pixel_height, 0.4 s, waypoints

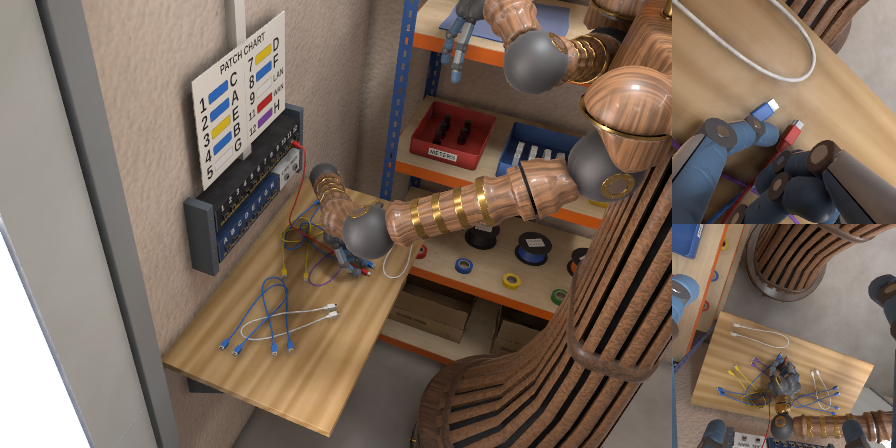R 384 662 1341, 13 97 -21, -71 -5 -70, 195, tips 0 -110 179, 109 0 179, 0 109 179, -109 0 179. L 131 1229 1219, 39 89 -23, 78 -45 -43, 0, tips 0 -20 148, 20 0 179, 0 24 106, -19 0 179. Base. Camera 1254, 3 66 75, 100 -5 0

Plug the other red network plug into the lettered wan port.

R483063592t500500500i500500500m500500500r500500500 L362265027498498496500t500494491i500500500m500502506r499500500 B500500500
